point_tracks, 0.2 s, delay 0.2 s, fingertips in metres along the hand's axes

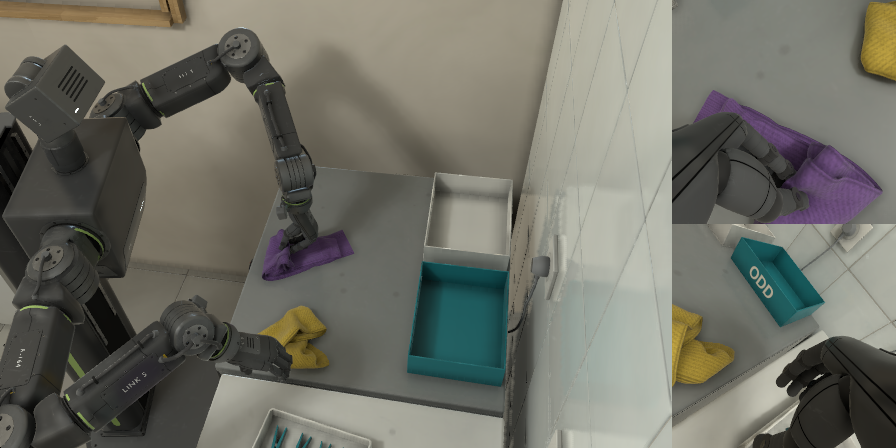R -127 253 1161, 6 66 75, 99 -14 5, 44, tips 12 11 104, 18 67 105, 3 68 106, -10 68 102, -23 70 92. L -105 54 1453, -56 61 56, -83 -44 -35, 4, tips 14 -26 106, 17 -43 106, 3 -42 106, -11 -39 102, -24 -40 92. Base. Camera 1160, -6 -66 -75
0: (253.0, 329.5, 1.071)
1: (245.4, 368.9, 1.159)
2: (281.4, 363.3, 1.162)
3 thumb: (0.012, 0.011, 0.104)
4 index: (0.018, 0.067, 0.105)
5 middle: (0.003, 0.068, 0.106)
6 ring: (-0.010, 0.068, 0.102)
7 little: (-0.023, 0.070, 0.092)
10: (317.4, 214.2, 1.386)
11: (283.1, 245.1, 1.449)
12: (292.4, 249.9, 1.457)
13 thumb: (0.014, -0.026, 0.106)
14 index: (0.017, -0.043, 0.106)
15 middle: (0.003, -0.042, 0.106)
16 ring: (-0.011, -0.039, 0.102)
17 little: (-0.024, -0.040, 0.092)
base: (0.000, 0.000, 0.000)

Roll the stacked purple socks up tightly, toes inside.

0: (253.0, 329.5, 1.071)
1: (245.4, 368.9, 1.159)
2: (281.4, 363.3, 1.163)
10: (338.1, 222.2, 1.403)
11: (297.1, 248.5, 1.456)
12: (303.7, 253.0, 1.465)
13 thumb: (0.014, -0.047, 0.099)
14 index: (0.016, -0.032, 0.101)
15 middle: (0.004, -0.037, 0.103)
